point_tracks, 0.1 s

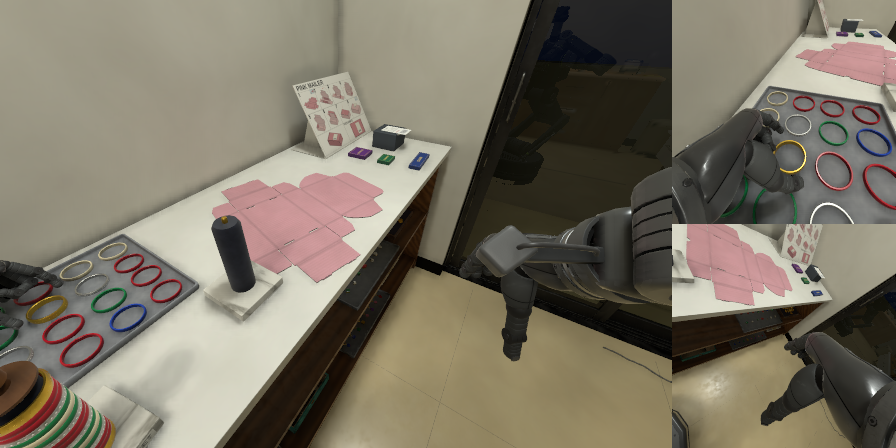R 193 102 346, 0 80 60, 0 -60 80, 96, tips 15 -12 123, 21 106 124, 4 106 125, -13 107 122, -28 104 102. L -573 147 519, 57 65 51, 3 60 -80, 52, tips 15 -1 124, 15 -92 125, 6 -43 74, -10 -40 66, -21 -39 59. Base. Camera 1266, 0 -80 -60
0: (527.2, 228.7, 0.274)
1: (511.1, 347.2, 0.299)
2: (469.0, 269.7, 0.392)
3: (0.015, -0.012, 0.123)
4: (0.021, 0.106, 0.124)
5: (0.004, 0.106, 0.125)
6: (-0.013, 0.107, 0.122)
7: (-0.028, 0.104, 0.102)
10: (-46.2, 264.4, 0.458)
11: (17.5, 316.7, 0.490)
12: (49.7, 285.4, 0.548)
13: (0.015, -0.001, 0.124)
14: (0.015, -0.092, 0.125)
15: (0.006, -0.043, 0.074)
16: (-0.010, -0.040, 0.066)
17: (-0.021, -0.039, 0.059)
base: (0.000, 0.000, 0.000)

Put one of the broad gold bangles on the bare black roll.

0: (527.0, 228.7, 0.274)
1: (510.7, 347.2, 0.299)
2: (468.8, 269.6, 0.392)
10: (-43.7, 265.7, 0.461)
11: (19.1, 317.6, 0.493)
12: (50.8, 286.9, 0.550)
13: (0.015, -0.003, 0.124)
14: (0.015, -0.091, 0.125)
17: (-0.021, -0.039, 0.060)
